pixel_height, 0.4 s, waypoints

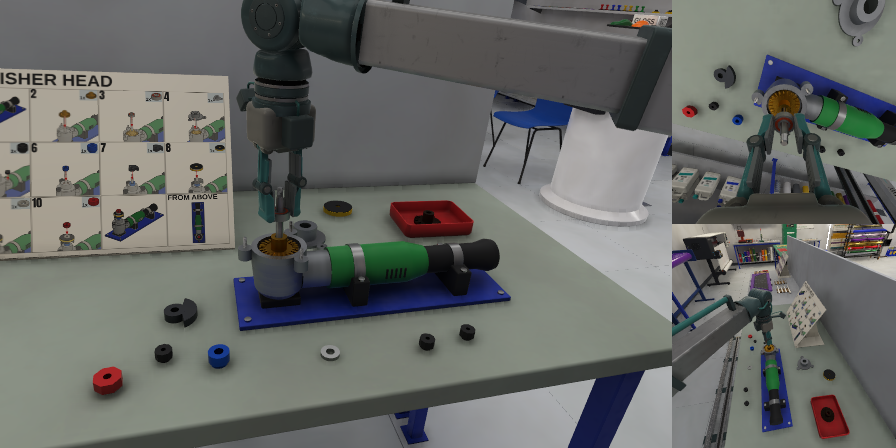R -57 251 561, 0 100 0, 80 0 61, 25. Base. Camera 403, 3 44 90, 100 -7 0

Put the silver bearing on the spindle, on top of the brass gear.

R278225122500500500497 B500500500
